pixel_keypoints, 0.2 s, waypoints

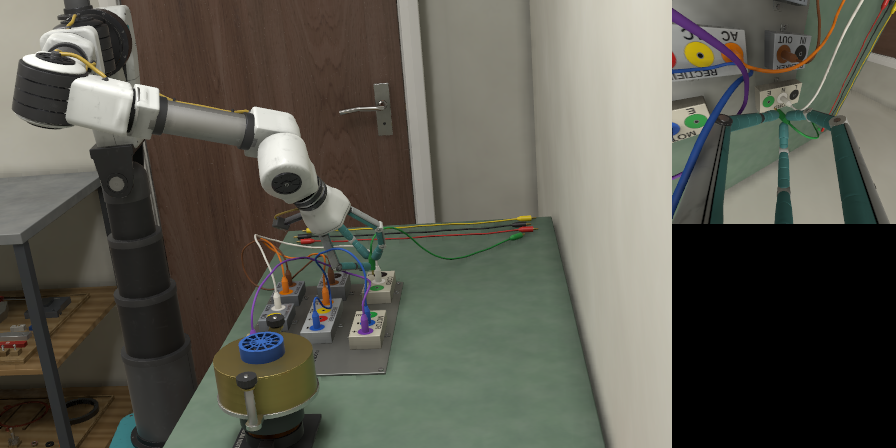R 60 59 1631, 48 51 71, 39 -85 35, 11, tips 0 -15 200, 10 4 199, -8 4 198. Base. Camera 664, -11 -94 -31

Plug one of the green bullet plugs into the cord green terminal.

R501512504531569504536555502t500500500i491500497m509499497 B500500500
